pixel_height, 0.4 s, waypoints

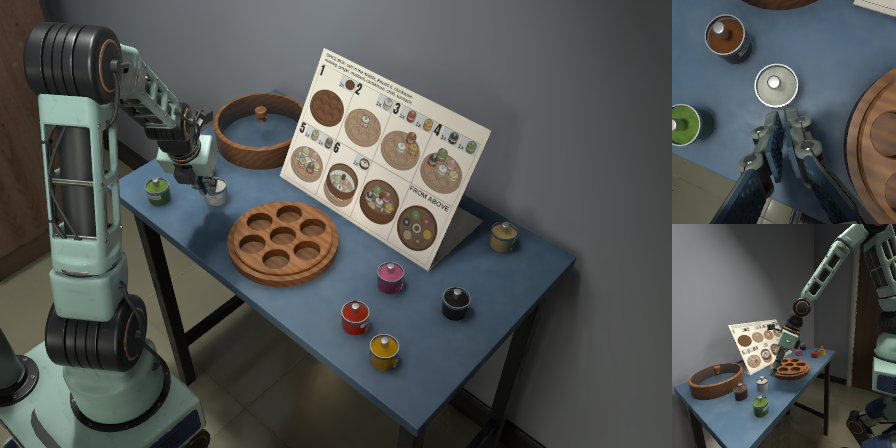R -266 970 1079, 6 91 42, 99 0 -13, 6. Base. Camera 1053, 0 71 71, 100 0 0

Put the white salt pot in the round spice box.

R207167107500500500530 B500500500
